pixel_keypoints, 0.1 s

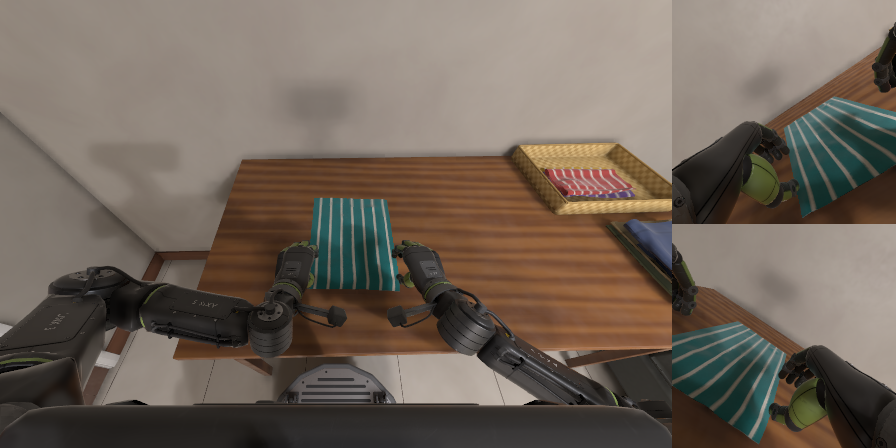R 153 102 590, -15 22 96, -6 -98 21, 37, tips 15 21 124, 21 73 125, 4 73 125, -13 73 122, -28 76 109. L -58 102 588, 13 21 97, -4 98 -21, 37, tips 15 -21 124, 21 -73 125, 4 -73 126, -13 -74 122, -28 -76 109. Base. Head 0 52. Camera 1356, 0 -62 -79

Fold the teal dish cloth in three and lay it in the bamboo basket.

R579530541562570516557532533t500499499i500500500m500500500r500500500l500500500 L466529547475568521478530539t500501500i500500500m500500500r500499500l500500500 B500500500 E501500
